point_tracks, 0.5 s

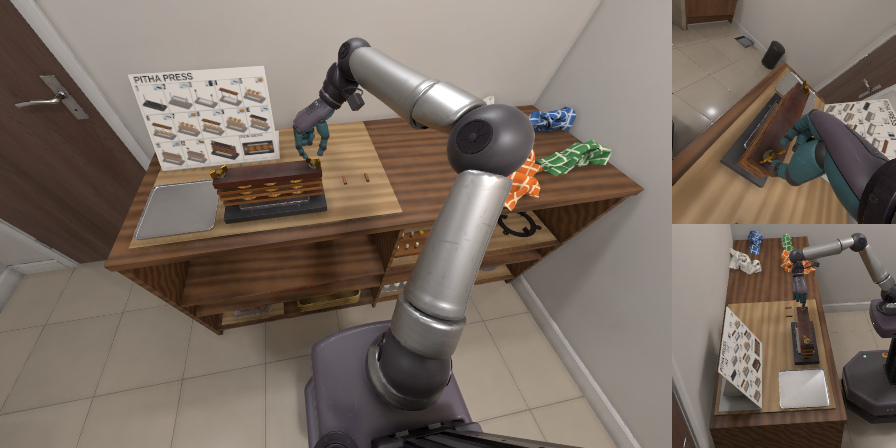R -64 -192 659, 0 60 80, -97 20 -15, 14, tips 15 26 124, 15 67 126, 6 43 74, -10 40 66, -22 39 59. Base. Camera 600, 0 -61 -80
0: (307.3, 108.9, 0.563)
1: (317.4, 151.1, 0.662)
2: (305.0, 153.0, 0.656)
3: (0.015, 0.026, 0.124)
4: (0.015, 0.067, 0.126)
5: (0.006, 0.043, 0.074)
6: (-0.010, 0.040, 0.066)
7: (-0.022, 0.039, 0.059)
base: (0.000, 0.000, 0.000)

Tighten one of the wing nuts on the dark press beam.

0: (307.6, 109.5, 0.564)
1: (317.6, 151.4, 0.663)
2: (305.4, 154.0, 0.656)
3: (0.016, 0.026, 0.124)
4: (0.015, 0.068, 0.126)
7: (-0.021, 0.039, 0.059)
